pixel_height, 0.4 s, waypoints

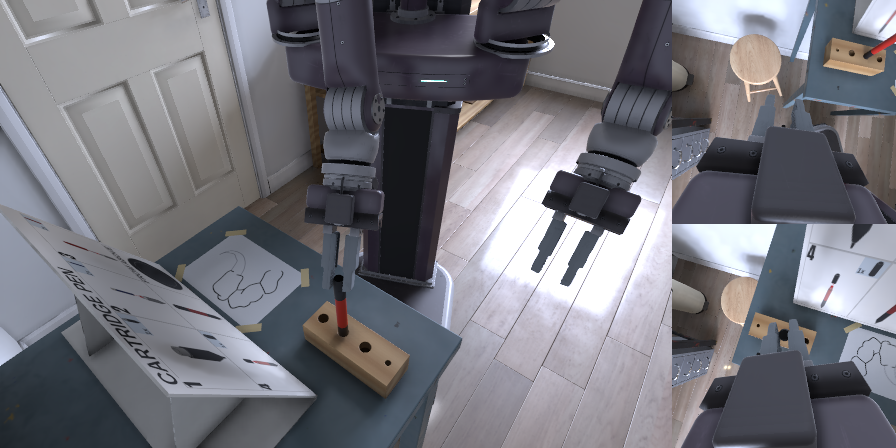R -19 419 349, -13 79 -60, -98 0 22, 16. L 266 421 355, -41 77 -48, -76 -1 64, 26. Base. Camera 584, -4 67 74, 100 5 0

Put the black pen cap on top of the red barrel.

R337277171500500501493 L553271162500500500500 B500500500
